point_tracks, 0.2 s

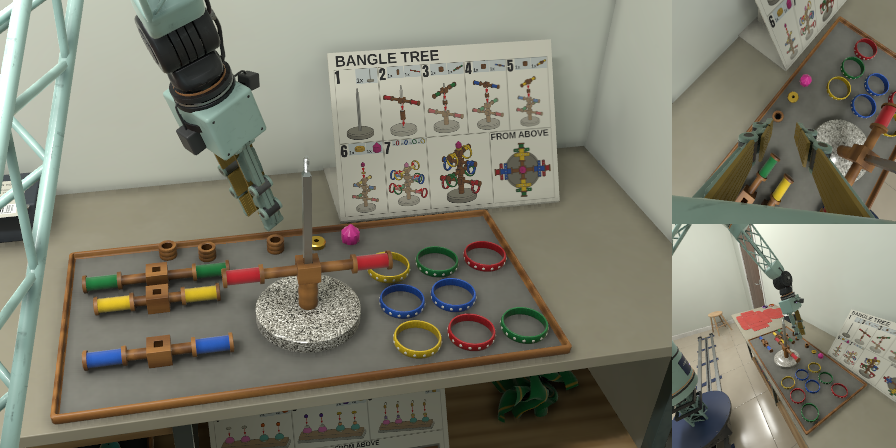R -122 -27 1298, 25 66 71, 65 43 -63, 44. Camera 1642, 1 -82 -57
0: (233.1, 151.5, 1.213)
1: (246.8, 197.7, 1.319)
2: (270.4, 214.3, 1.278)

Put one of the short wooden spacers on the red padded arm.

0: (239.1, 156.8, 1.240)
1: (251.7, 199.9, 1.347)
2: (275.5, 216.9, 1.307)
